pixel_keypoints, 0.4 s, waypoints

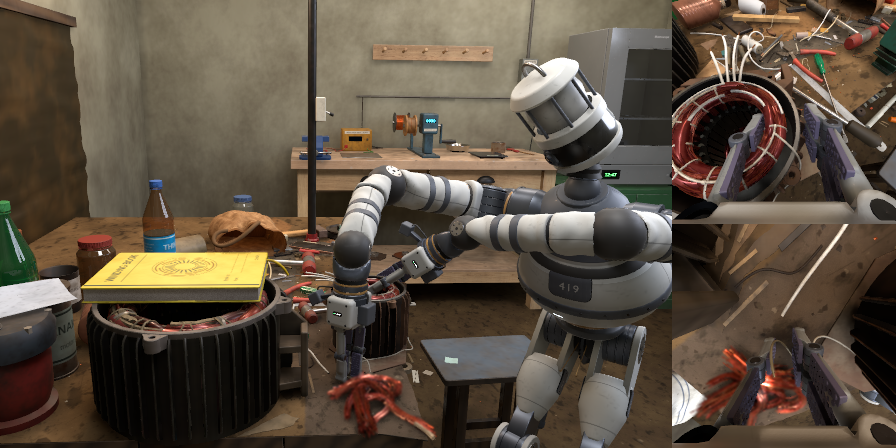R 19 272 1030, -5 98 19, 52 -13 84, 20. L 100 131 1203, -67 49 55, 52 -21 83, 48. Camera 532, 1 -97 -24

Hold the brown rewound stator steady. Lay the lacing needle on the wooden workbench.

R512625500506719508512714492 L586550500550582497537594503
